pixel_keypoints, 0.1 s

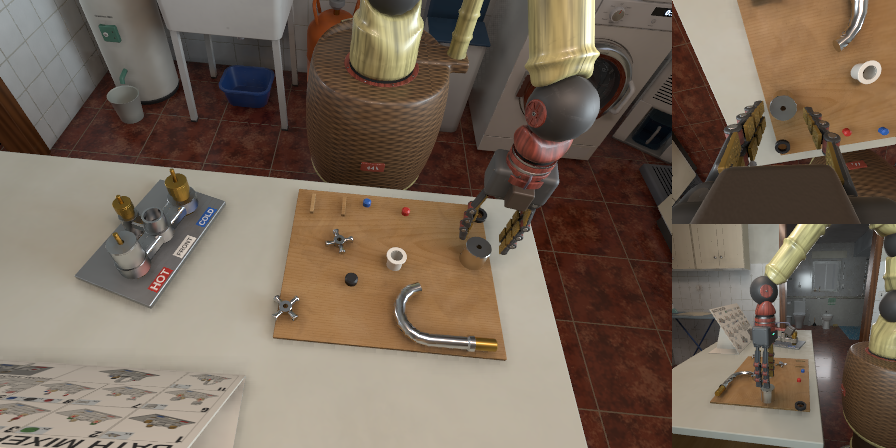R 271 19 742, -5 59 80, -97 -22 10, 60. Camera 686, 5 -60 -80

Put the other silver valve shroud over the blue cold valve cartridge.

R670458519
